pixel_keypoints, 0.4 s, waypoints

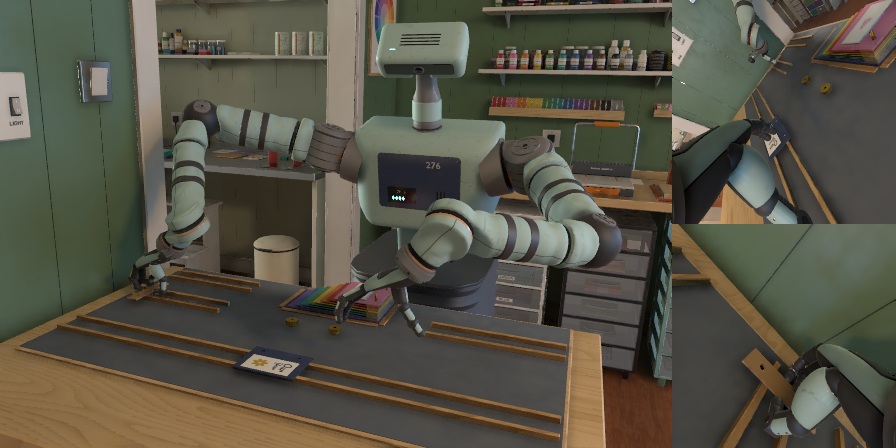R -411 155 1310, -5 96 26, -92 -14 36, 13, tips 14 21 90, 14 57 91, 5 37 62. L 69 167 955, -6 98 17, 92 12 -36, 81, tips 13 26 94, 18 -104 95, 3 -105 96. Base. Camera 1267, 2 -97 -24

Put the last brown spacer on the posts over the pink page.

R312525500318605501308601499t500503499i500496499m500500497 L547545500572663500513646500t500500500i500499500m500500500 B500500500
